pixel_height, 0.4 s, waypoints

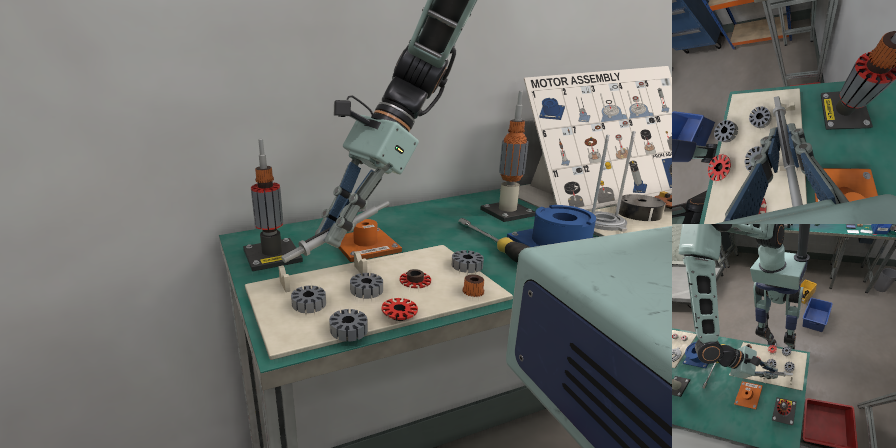R -16 283 660, -51 80 -32, -53 0 85, 15. Base. Camera 362, -1 38 92, 100 4 0

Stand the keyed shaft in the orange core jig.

R337207109525462471485 B500500500
